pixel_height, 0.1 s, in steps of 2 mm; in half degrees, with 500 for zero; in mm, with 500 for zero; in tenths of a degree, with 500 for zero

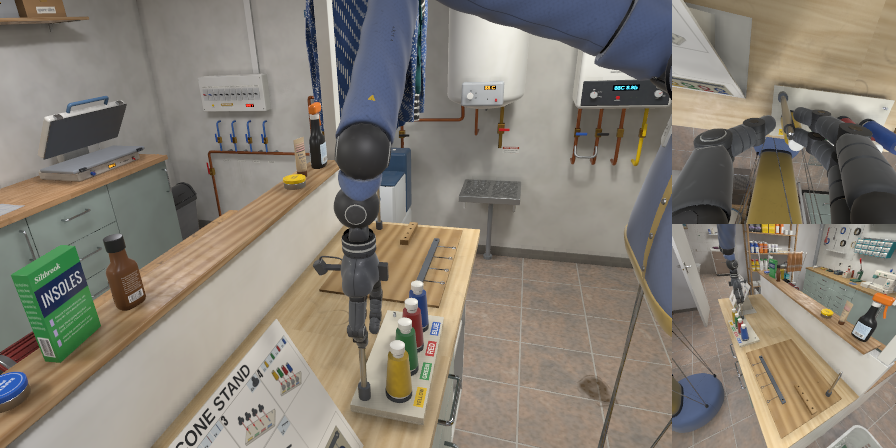R 15 544 743, 0 100 5, 25 -5 97, 21, tips 0 -22 176, 15 21 178, -15 21 178. Base. Camera 1600, -3 39 92, 100 7 0

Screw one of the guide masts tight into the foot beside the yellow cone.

R364328529497449499500t500500500i500501500m500500500 B500500500
